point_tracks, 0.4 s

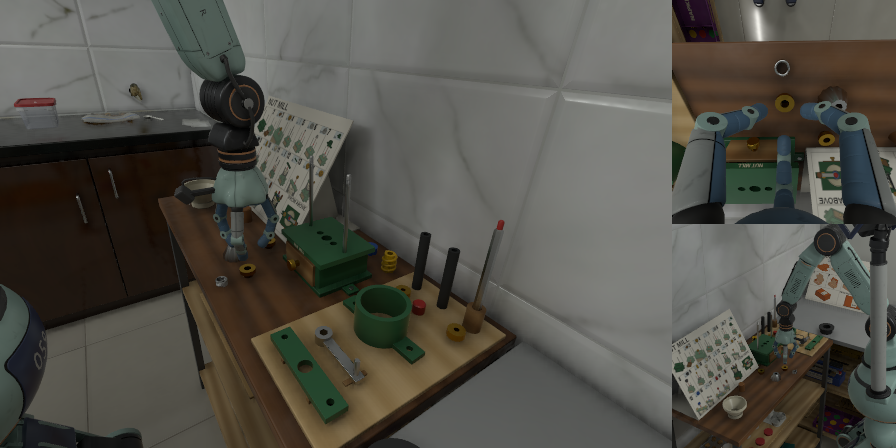R -165 37 628, -4 89 45, -5 -46 89, 44, tips 0 -30 146, 26 15 146, -26 15 147. Base. Camera 394, 4 -89 -45
0: (239.1, 181.5, 0.573)
1: (241.8, 252.6, 0.600)
2: (248.1, 234.8, 0.656)
3: (0.000, -0.030, 0.146)
4: (0.026, 0.015, 0.146)
5: (-0.026, 0.015, 0.147)
base: (0.000, 0.000, 0.000)

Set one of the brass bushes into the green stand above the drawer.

0: (239.1, 188.8, 0.579)
1: (242.2, 258.8, 0.606)
2: (247.7, 240.5, 0.663)
